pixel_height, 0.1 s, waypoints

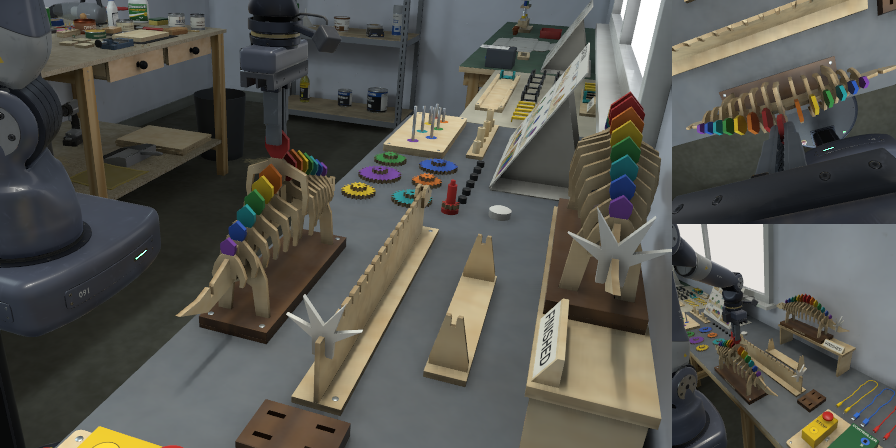R -72 255 842, 0 100 0, -35 0 -94, 5. Base. Camera 491, 2 42 91, 100 -4 0

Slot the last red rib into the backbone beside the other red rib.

R275136233500500501495 B500500500
